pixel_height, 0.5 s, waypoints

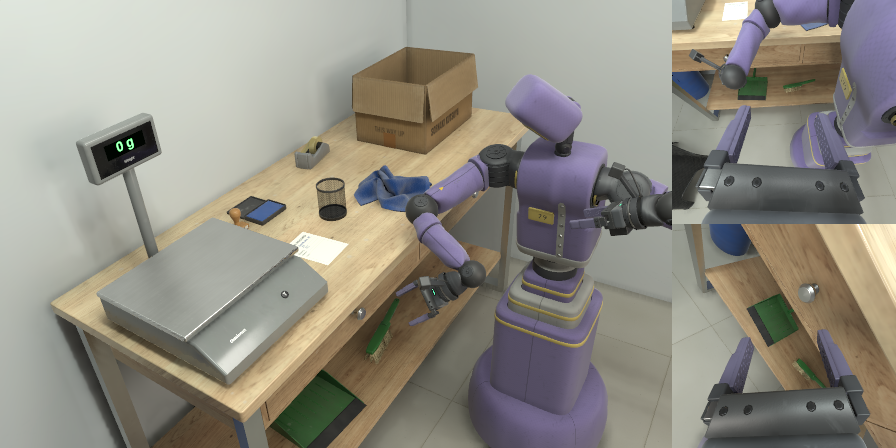R 99 927 1089, -83 55 7, -31 -57 76, 68. L 478 692 1068, -72 41 56, 66 13 74, 68. Camera 1021, -4 53 85, 100 8 0

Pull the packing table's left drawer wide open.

R384312076522506484500 L582217329
